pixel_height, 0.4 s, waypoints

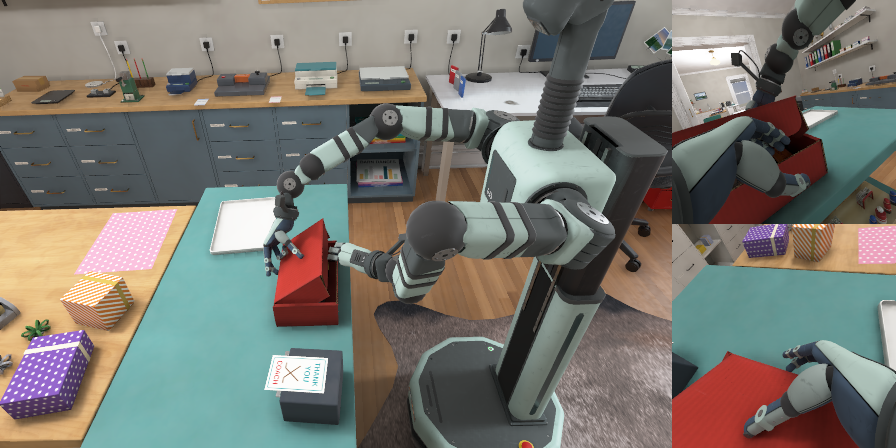R -153 688 745, 38 59 -72, -83 55 1, 81, tips 14 -12 103, 20 89 104, 2 76 106, -8 34 56. L 6 694 784, -18 69 70, 91 39 -15, 45, tips 12 -10 104, 17 -68 105, 3 -68 105, -13 -73 101. Base. Camera 788, -2 60 80, 100 4 0

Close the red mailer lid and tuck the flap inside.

R284263099500500500498t494507502i500500500m503508500r500499500 L346253094500500500501t501500500i500501500m500500500r503500501
